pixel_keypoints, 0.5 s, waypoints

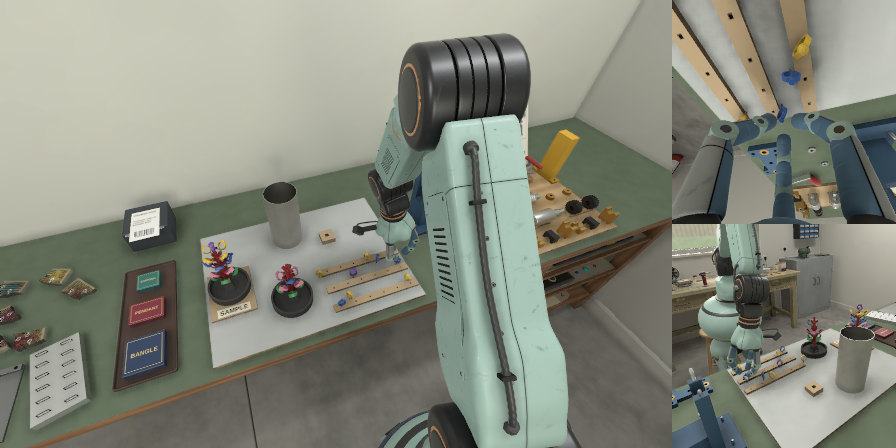R 164 73 850, 20 65 73, 42 -73 53, 21, tips 0 -18 146, 16 9 146, -16 9 147. Base. Camera 736, 0 -69 -73

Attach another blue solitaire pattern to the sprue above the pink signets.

R556506526558554527562541521t500504500i496498500m505497500 B500500500
